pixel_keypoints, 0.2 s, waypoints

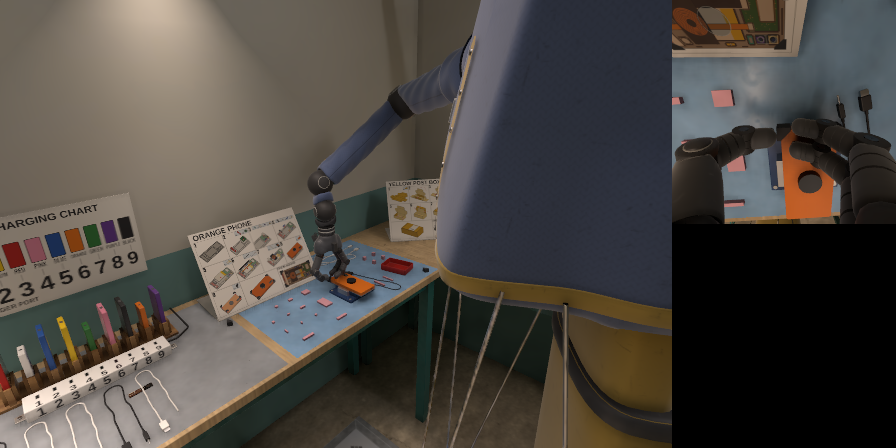R -21 199 1341, 7 94 34, 79 -26 55, 16, tips 0 -20 159, 15 18 161, -15 17 160. Base. Camera 676, -5 -94 -33

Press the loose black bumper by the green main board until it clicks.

R491532499491579502496575497t500501499i500500500m500500500 B500500500
